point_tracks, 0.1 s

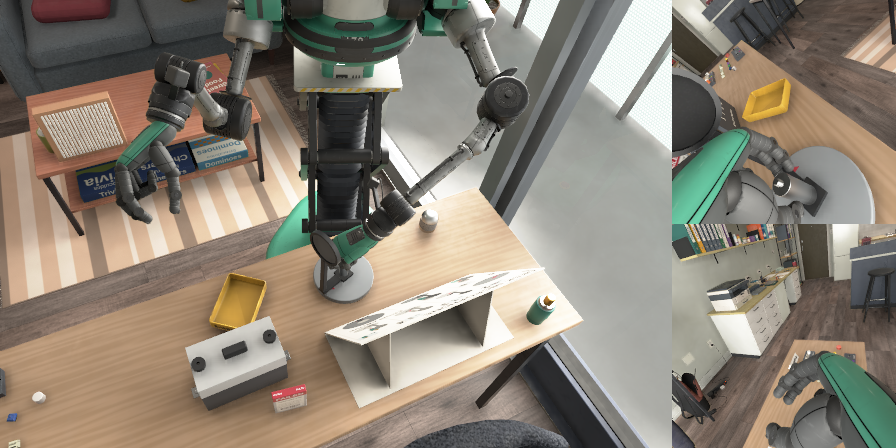R -275 -22 765, 31 94 14, -89 34 -31, 27, tips 15 26 125, 24 67 126, 7 68 126, -10 40 66, -21 39 59. L 22 90 1212, -4 59 81, 96 -21 20, 33, tips 16 -23 124, 24 -71 126, 7 -70 125, -10 -42 58, -22 -40 53. Base. Camera 1109, 4 -59 -80
0: (130.1, 134.7, 0.748)
1: (173.4, 204.2, 0.772)
2: (143.1, 214.2, 0.757)
3: (0.015, 0.026, 0.125)
4: (0.024, 0.067, 0.126)
5: (0.007, 0.068, 0.126)
6: (-0.010, 0.040, 0.066)
7: (-0.021, 0.039, 0.059)
10: (347.0, 231.4, 1.115)
11: (354.2, 257.0, 1.217)
12: (333.8, 261.7, 1.207)
13: (0.016, -0.023, 0.124)
14: (0.024, -0.071, 0.126)
15: (0.007, -0.070, 0.125)
16: (-0.010, -0.042, 0.058)
17: (-0.022, -0.040, 0.053)
base: (0.000, 0.000, 0.000)

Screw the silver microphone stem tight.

0: (129.7, 135.1, 0.748)
1: (173.2, 204.6, 0.772)
2: (142.5, 214.6, 0.757)
3: (0.015, 0.026, 0.124)
5: (0.007, 0.069, 0.125)
10: (347.5, 231.4, 1.114)
11: (352.9, 254.6, 1.221)
12: (334.8, 264.0, 1.202)
13: (0.015, -0.023, 0.124)
16: (-0.010, -0.041, 0.064)
17: (-0.021, -0.039, 0.059)
